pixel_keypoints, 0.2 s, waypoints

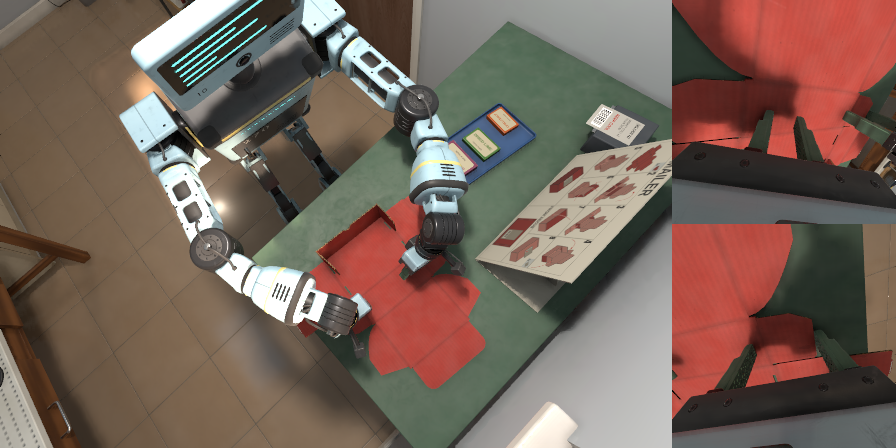R 48 247 926, 21 29 93, -78 63 -1, 82. L 196 127 934, -18 56 81, -79 41 -46, 29. Base. Camera 966, -16 -33 -93

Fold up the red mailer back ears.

R511631494533616494506650495 L589538510564578508579563511 B500500500
